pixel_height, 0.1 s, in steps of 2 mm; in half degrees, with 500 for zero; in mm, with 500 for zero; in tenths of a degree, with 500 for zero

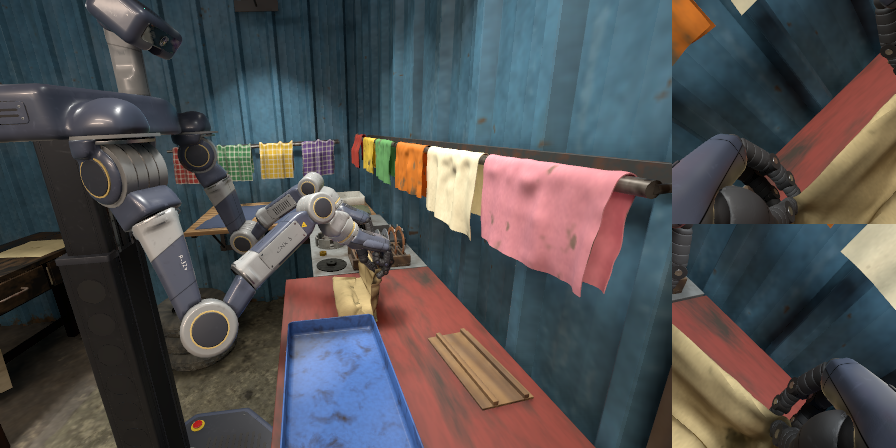R 85 349 719, 16 99 5, 94 -17 30, 0, tips 19 51 120, 26 61 126, 4 47 120, -10 43 56, -22 41 51. L 63 348 911, 17 99 -2, -98 17 10, 0, tips 18 -51 120, 25 -60 125, 5 -51 122, -10 -43 56, -22 -42 51. Base. Camera 1290, -1 29 96, 100 5 0

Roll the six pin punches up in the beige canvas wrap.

R367271473501500497500t500521488i495481492m500495497r499500500l500500500 L354244474500500497500t502479488i496518493m500507496r499500500l500500500 B500500500
